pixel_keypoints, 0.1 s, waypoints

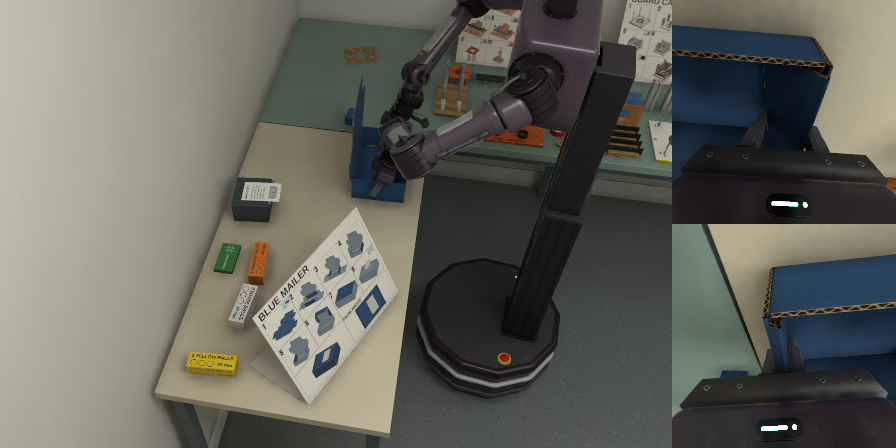R 158 -280 2265, -37 56 74, -14 76 -64, 9. L 122 -120 2108, -33 54 77, -16 77 -61, 48. Base. Camera 2382, 0 -65 -76

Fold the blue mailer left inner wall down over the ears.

R561339500546373498545378501 L553413506536459505538438503 B500501500
